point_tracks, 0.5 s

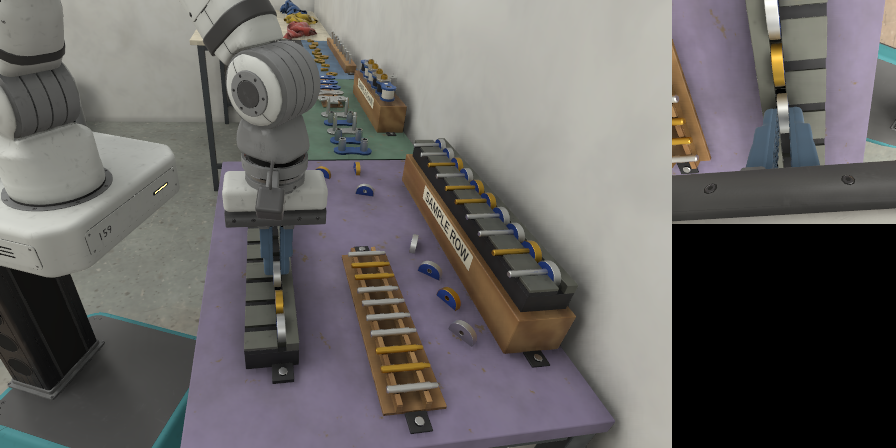R -75 49 522, -7 82 57, -98 3 -17, 9. Camera 404, 7 -82 -57
0: (274.4, 178.6, 0.453)
1: (287.0, 261.3, 0.525)
2: (264.1, 262.4, 0.520)

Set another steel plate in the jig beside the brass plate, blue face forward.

0: (276.9, 184.6, 0.458)
1: (285.8, 265.9, 0.528)
2: (269.8, 266.8, 0.525)
